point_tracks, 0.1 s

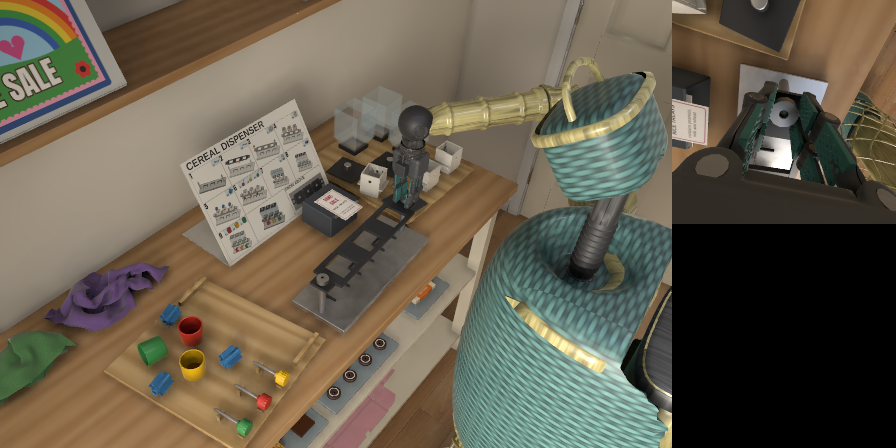R 188 -76 1707, -3 74 68, 76 46 -47, 26. Base. Camera 1229, 3 -74 -67
0: (409.9, 158.7, 1.626)
1: (398.2, 190.9, 1.717)
2: (412.1, 198.4, 1.696)
base: (0.000, 0.000, 0.000)

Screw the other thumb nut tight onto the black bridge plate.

0: (410.1, 158.8, 1.626)
1: (399.6, 188.4, 1.726)
2: (410.8, 200.9, 1.689)
